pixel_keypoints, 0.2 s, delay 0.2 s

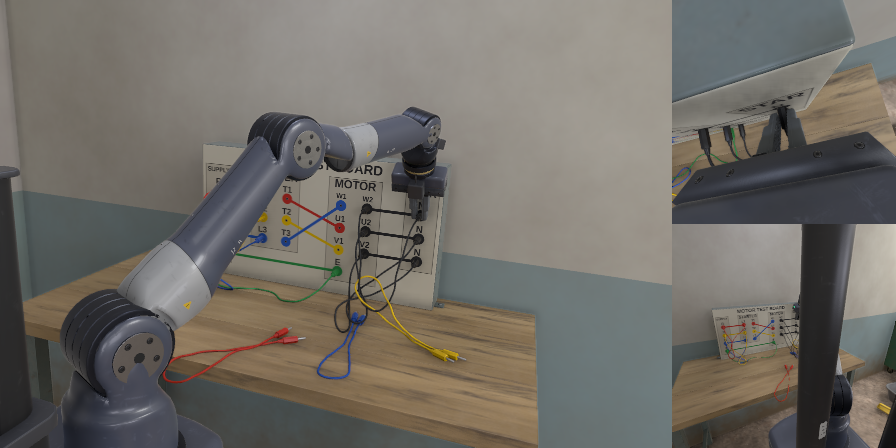R 187 -24 1209, 11 73 67, 94 13 -30, 12. Base. Camera 503, 5 -97 -25

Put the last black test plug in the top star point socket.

R582414496571476499593480495 B500500500
